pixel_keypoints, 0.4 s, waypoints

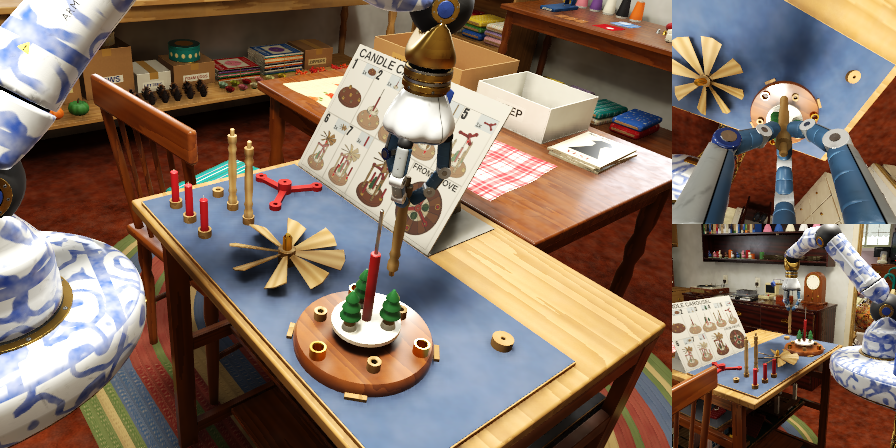R 96 -41 811, -10 84 53, 52 49 -70, 9, tips 0 -13 145, 11 6 146, -10 6 146. Base. Camera 606, 9 -85 -52

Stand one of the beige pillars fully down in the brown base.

R596379496572490498588509494t500519489i475486482m524485482 B500500500
